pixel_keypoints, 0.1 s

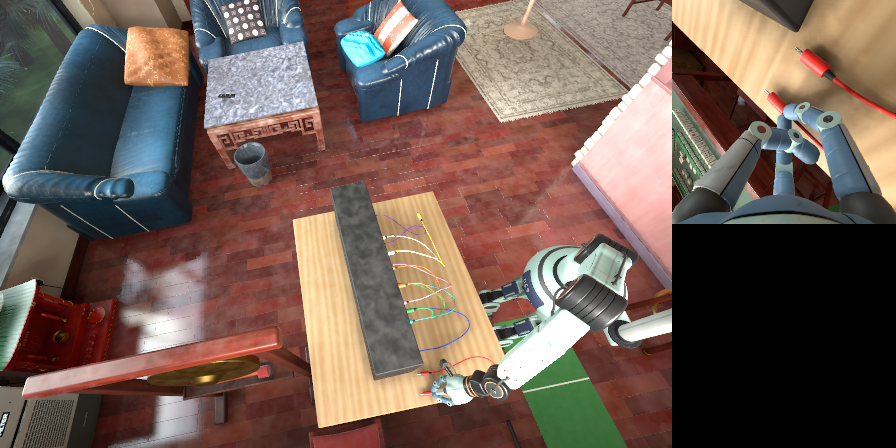R 344 590 1050, -52 51 69, 84 16 51, 14, tips 0 28 102, 7 4 145, -7 4 146. Base. Camera 1254, -9 -51 -86

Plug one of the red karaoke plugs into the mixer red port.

R625743486593750484602748490t500500500i482499490m518499490
